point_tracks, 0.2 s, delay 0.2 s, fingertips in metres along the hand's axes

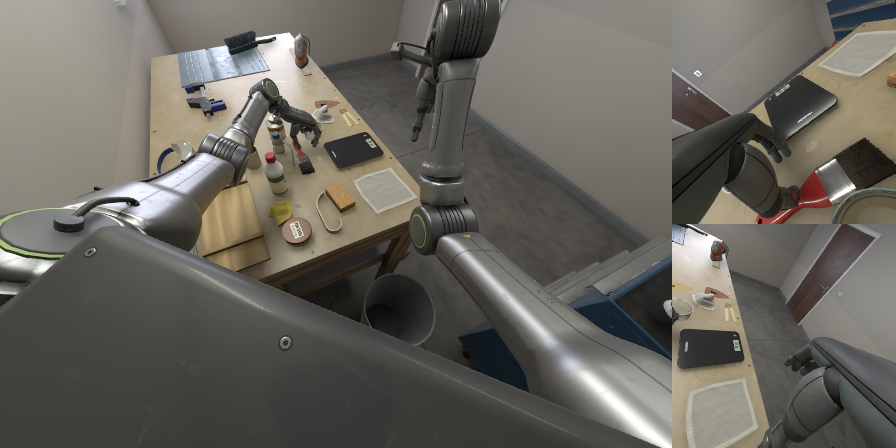R 220 -271 585, 0 54 84, 37 -78 50, 114, tips 18 -13 147, 25 124 148, 5 125 149, -15 125 145, -33 123 122. L -124 -334 938, 0 54 84, -93 32 -20, 44, tips 18 -25 148, 28 -87 149, 8 -87 149, -12 -48 79, -26 -46 71. Camera 653, 0 -54 -84
0: (436.6, 67.5, 0.484)
1: (414.3, 134.2, 0.551)
2: (423.4, 105.8, 0.618)
3 thumb: (0.018, -0.013, 0.147)
4 index: (0.025, 0.124, 0.148)
5 middle: (0.005, 0.125, 0.149)
6 ring: (-0.015, 0.125, 0.145)
7 little: (-0.033, 0.123, 0.122)
10: (301.7, 116.2, 0.836)
11: (298.0, 145.0, 0.931)
12: (312.7, 141.3, 0.944)
13 thumb: (0.018, -0.025, 0.148)
14 index: (0.028, -0.087, 0.149)
15 middle: (0.008, -0.087, 0.149)
16 ring: (-0.012, -0.048, 0.079)
17 little: (-0.026, -0.046, 0.071)

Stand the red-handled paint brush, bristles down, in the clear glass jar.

0: (436.7, 67.6, 0.484)
1: (414.3, 134.3, 0.551)
2: (423.4, 105.8, 0.618)
10: (295.6, 114.9, 0.832)
11: (293.6, 143.9, 0.927)
12: (306.2, 140.4, 0.939)
13 thumb: (0.018, -0.029, 0.148)
14 index: (0.028, -0.084, 0.149)
15 middle: (0.008, -0.084, 0.149)
16 ring: (-0.012, -0.048, 0.077)
17 little: (-0.025, -0.046, 0.069)
